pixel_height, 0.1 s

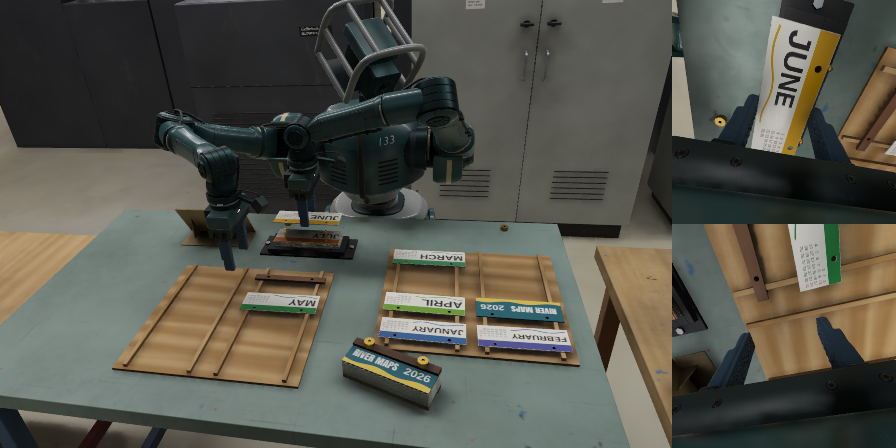R -256 602 914, 1 100 -1, -19 -1 -98, 70. L -112 610 1080, -1 100 0, -20 0 -98, 55. Base. Camera 696, -4 51 86, 100 7 0

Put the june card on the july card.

R236253094 L306215085500500500494 B500500500
